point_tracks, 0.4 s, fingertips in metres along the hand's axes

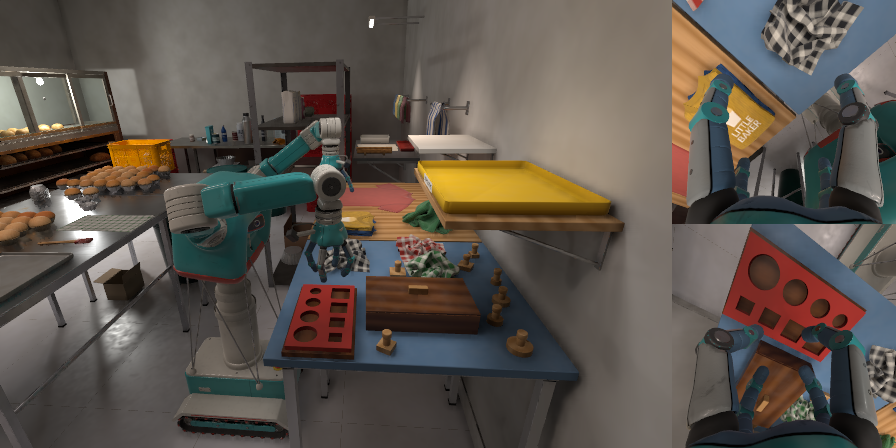R -15 109 815, 1 93 38, 33 -36 87, 58, tips 0 -38 123, 34 0 123, 0 34 123, -35 0 123. L -16 -126 1235, 2 93 38, -9 38 -92, 126, tips 0 73 123, 73 0 123, 0 -73 123, -73 0 123. Base. Camera 567, -2 -93 -38
0: (327.7, 221.9, 0.769)
1: (322.6, 276.8, 0.781)
2: (334.2, 261.0, 0.849)
3 thumb: (0.000, -0.038, 0.123)
4 index: (0.034, 0.000, 0.123)
5 middle: (0.000, 0.034, 0.123)
6 ring: (-0.035, 0.000, 0.123)
10: (329.8, 154.9, 1.190)
11: (328.4, 194.2, 1.167)
12: (332.5, 182.8, 1.302)
13 thumb: (0.000, 0.073, 0.123)
14 index: (0.073, 0.000, 0.123)
15 middle: (0.000, -0.073, 0.123)
16 ring: (-0.073, 0.000, 0.123)
base: (0.000, 0.000, 0.000)

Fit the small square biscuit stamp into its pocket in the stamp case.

0: (353.0, 242.8, 0.732)
1: (346.5, 298.5, 0.749)
2: (357.8, 283.4, 0.805)
3 thumb: (0.000, -0.035, 0.124)
4 index: (0.035, 0.000, 0.123)
5 middle: (0.000, 0.035, 0.123)
10: (329.8, 154.9, 1.190)
11: (328.4, 194.3, 1.167)
12: (332.6, 182.8, 1.302)
